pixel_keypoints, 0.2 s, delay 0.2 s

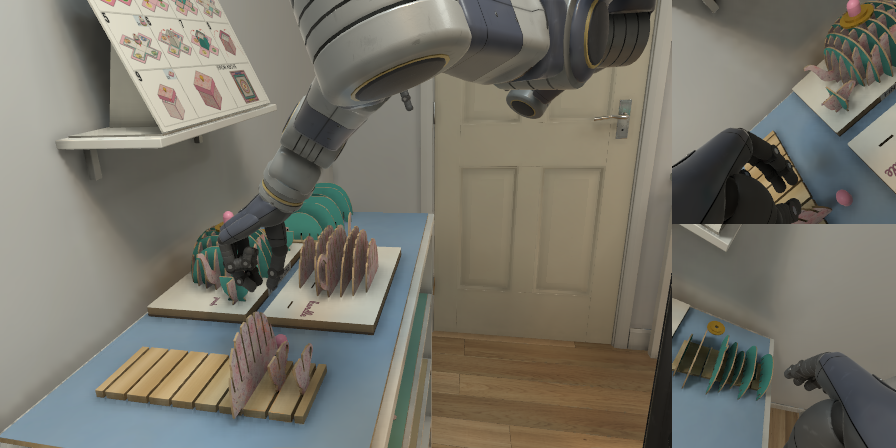R 119 -278 1180, 6 95 32, -82 -13 56, 96, tips 15 -12 123, 21 106 124, 4 106 125, -13 107 122, -28 104 102. L -104 79 711, 9 95 31, 93 3 -36, 12, tips 15 -33 124, 24 -60 126, 6 -61 125, -10 -40 66, -21 -39 60. Base. Camera 436, -6 -95 -32

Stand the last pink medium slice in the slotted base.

R548243500571323500528323500 L397481418421612423402610421t500500500i500500500m499500500r500500500l500500500 B500500500
